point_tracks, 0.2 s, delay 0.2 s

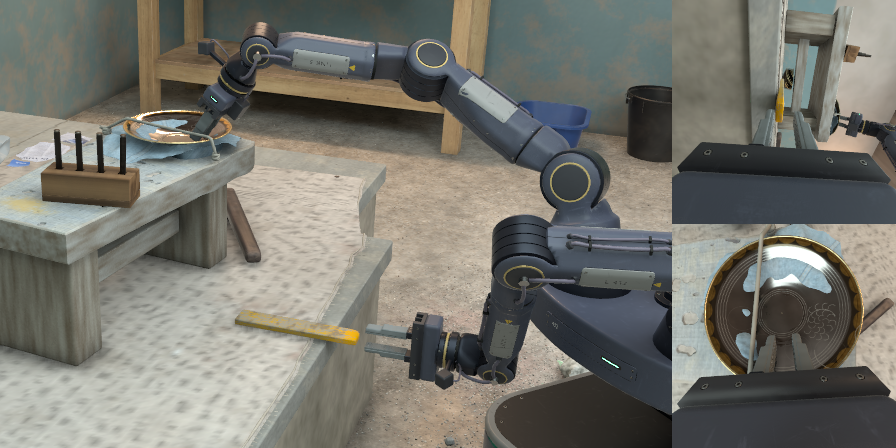R -262 -177 1959, -55 67 50, 37 -33 87, 22. L 65 204 1796, -97 -13 22, 4 -93 -38, 26. Camera 878, 4 -92 -38
0: (230.7, 86.3, 1.900)
1: (194.6, 134.8, 1.941)
2: (205.1, 129.2, 1.977)
10: (438.2, 348.4, 1.770)
11: (372.2, 326.2, 1.787)
12: (370.8, 348.9, 1.805)

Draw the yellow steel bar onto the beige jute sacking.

0: (230.6, 88.2, 1.902)
1: (194.9, 136.9, 1.943)
2: (205.5, 131.5, 1.979)
10: (425.0, 340.5, 1.766)
11: (359.0, 318.3, 1.783)
12: (357.7, 341.2, 1.801)
